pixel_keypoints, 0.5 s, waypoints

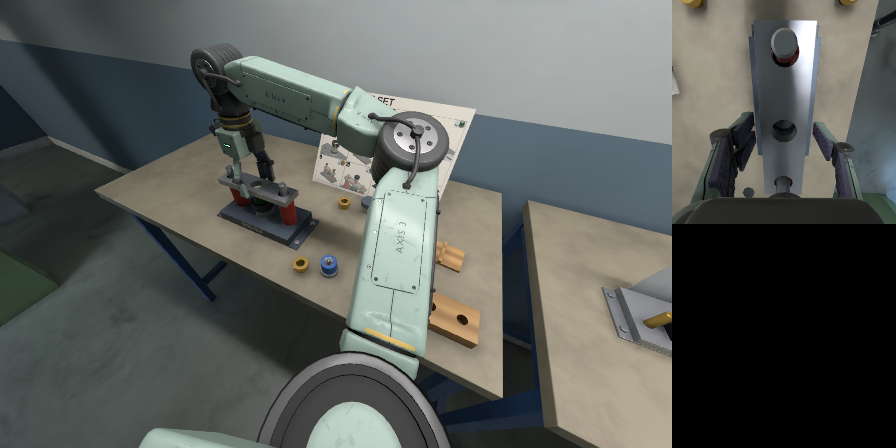R -206 -106 577, 0 69 72, -45 64 -62, 74. Base. Head 10 46. Camera 470, 0 -70 -72

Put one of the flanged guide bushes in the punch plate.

R397334387422402402404427408 B500500500
